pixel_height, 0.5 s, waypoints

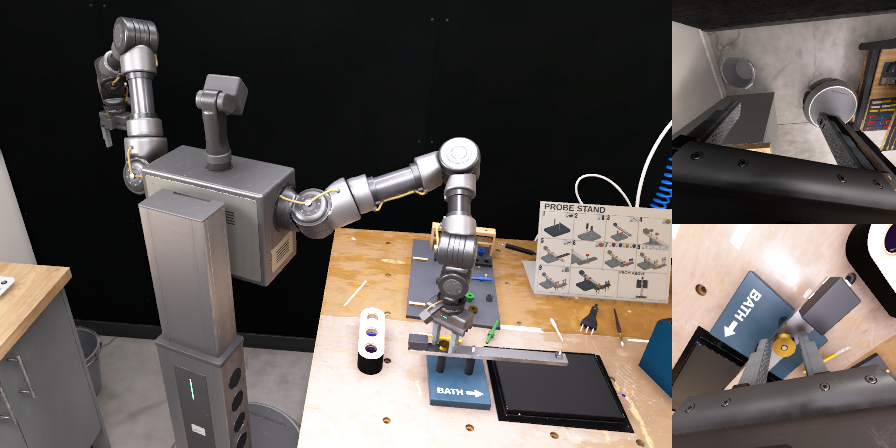R 298 963 1024, 0 100 0, -76 0 65, 37. L -714 738 1724, 0 100 0, 92 0 -39, 110. Base. Camera 1083, 1 51 86, 100 -2 0

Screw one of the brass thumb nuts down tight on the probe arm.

R444343119500370499500 L122145344 B500500500
